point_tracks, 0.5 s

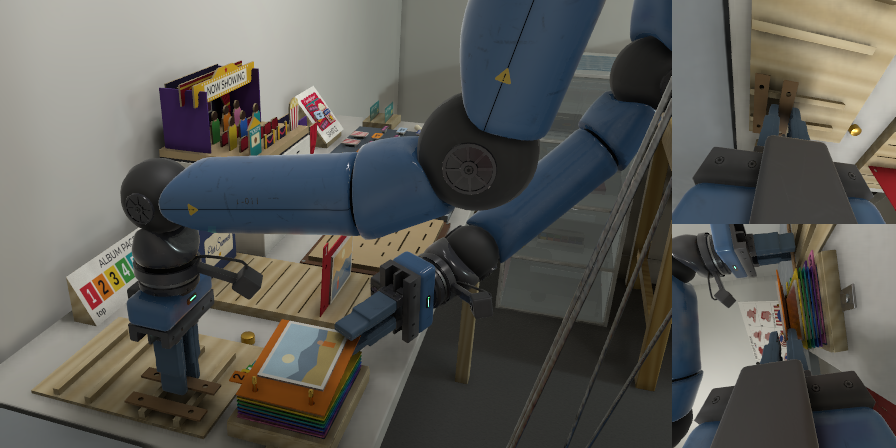R 17 128 766, -73 40 -56, 4 84 55, 13. L -178 173 762, 0 91 42, 33 -40 85, 17. Base. Camera 509, 0 -91 -42
0: (418.2, 287.0, 0.832)
1: (349.1, 323.2, 0.757)
2: (349.8, 344.4, 0.775)
10: (169.1, 283.5, 0.712)
11: (188.1, 364.9, 0.778)
12: (171.0, 383.9, 0.747)
base: (0.000, 0.000, 0.000)

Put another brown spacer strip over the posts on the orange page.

0: (436.7, 275.1, 0.851)
1: (371.0, 309.0, 0.776)
2: (371.1, 330.0, 0.794)
10: (203.1, 247.0, 0.666)
11: (216.5, 341.0, 0.725)
12: (207.4, 351.3, 0.708)
